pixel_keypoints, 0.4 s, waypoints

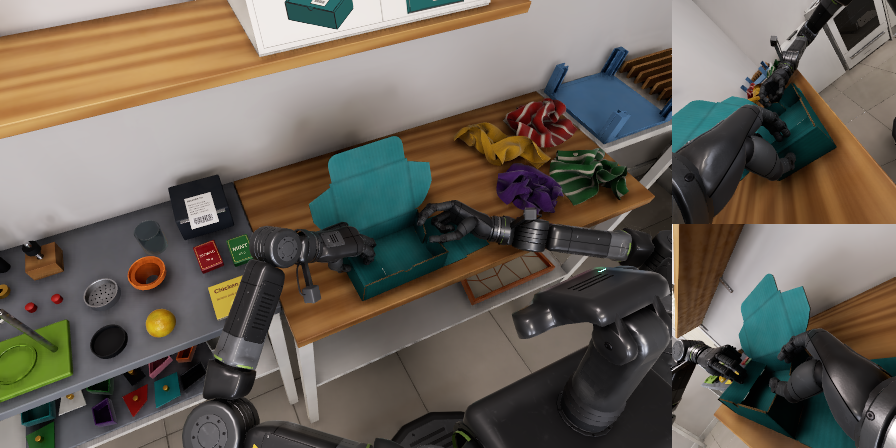R 207 15 943, -90 43 -11, -44 -81 38, 32, tips 19 26 124, 23 72 125, 8 75 126, -10 40 65, -21 39 59. L 40 83 901, 24 43 87, -88 48 1, 26, tips 16 -29 122, 23 -70 124, 6 -70 123, -10 -40 63, -21 -39 57. Base. Camera 833, 1 -59 -81

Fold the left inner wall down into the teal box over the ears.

R637477506598526504585495508t496496500i500500500m498500500r500500500l500500500 L516523520511567513522559518t500493499i500505500m500504500r500499497l500499497 B500500500
